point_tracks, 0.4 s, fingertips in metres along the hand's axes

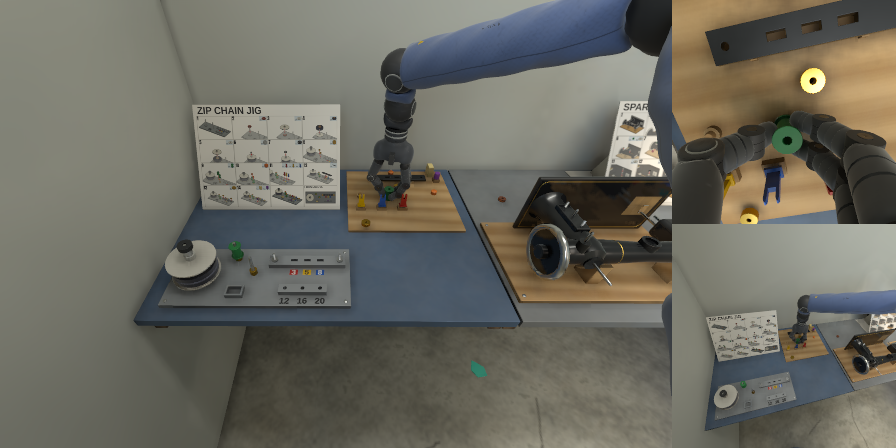R 161 -102 930, 0 73 68, 96 18 -19, 10, tips 0 -18 176, 15 15 178, -15 15 178. Base. Head -5 43. Camera 596, 0 -73 -68
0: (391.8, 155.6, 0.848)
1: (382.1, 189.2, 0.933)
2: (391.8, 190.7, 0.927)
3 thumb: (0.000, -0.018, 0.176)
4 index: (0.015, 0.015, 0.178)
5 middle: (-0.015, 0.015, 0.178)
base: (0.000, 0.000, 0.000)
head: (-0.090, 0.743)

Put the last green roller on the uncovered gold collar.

0: (391.6, 149.1, 0.831)
1: (383.4, 184.1, 0.915)
2: (389.9, 185.1, 0.911)
3 thumb: (0.000, -0.010, 0.174)
4 index: (0.015, 0.010, 0.176)
5 middle: (-0.015, 0.010, 0.176)
head: (-0.090, 0.746)
